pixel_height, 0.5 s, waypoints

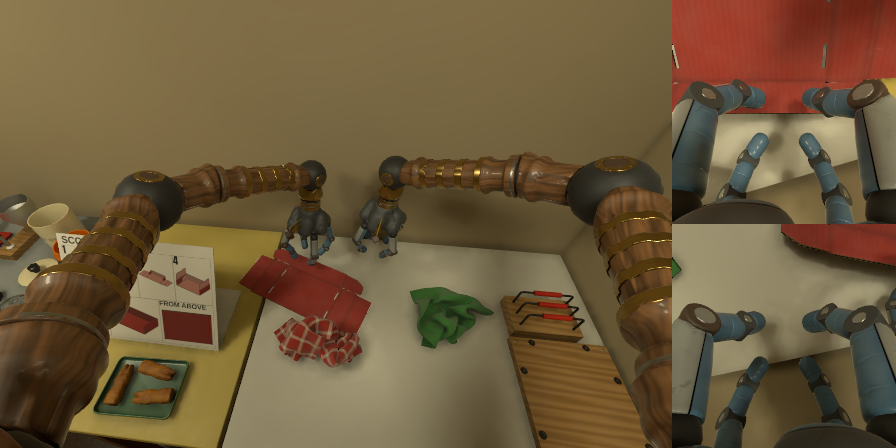R 123 755 640, -8 100 3, -45 -6 89, 62, tips 0 -41 179, 41 0 179, 0 40 179, -41 0 179. L -92 807 645, -9 98 -18, -95 -14 -29, 62, tips 0 41 179, 41 0 179, 0 -41 179, -41 0 179. Base. Camera 864, 0 72 69, 100 0 0

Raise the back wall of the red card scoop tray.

R374243108500500500501t500500500i500500500m500501500r500500500 L305260025501499500499i500500500m500500500r500500500 B500500500
